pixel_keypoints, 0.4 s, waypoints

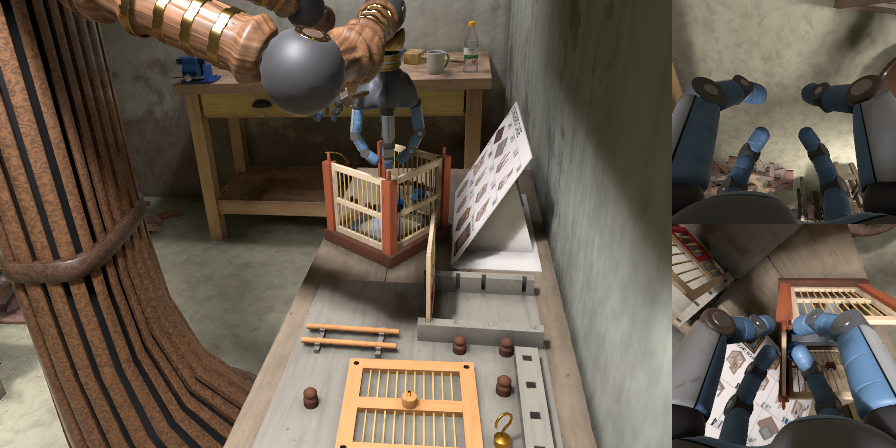R 108 -141 1203, 7 90 44, 4 -44 90, 34, tips 0 -27 179, 27 0 178, 0 27 178, -27 0 178. L -33 -398 2112, 6 89 44, 62 31 -72, 60, tips 0 40 179, 39 0 179, 0 -40 179, -40 0 179. Camera 673, -7 -90 -44

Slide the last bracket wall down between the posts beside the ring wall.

R549326508551416511550405505t500506499i496500500m500496500r504500500 L488287500498340498483333502t500500500i500500500m500499500r499500500
